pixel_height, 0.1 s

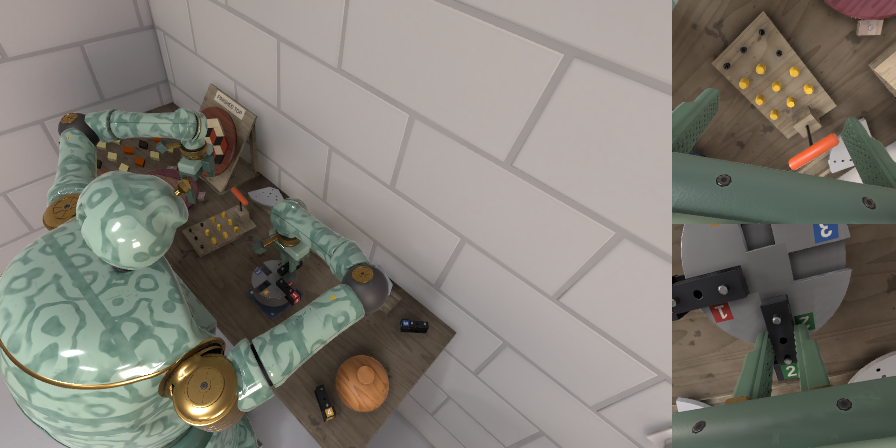R -41 886 615, 0 100 1, -72 0 69, 20. L -315 800 817, -1 100 0, 23 0 97, 110. Base. Camera 992, 8 75 66, 99 -10 0

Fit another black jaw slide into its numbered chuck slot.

R288263107500500500514 L201185193 B500500500
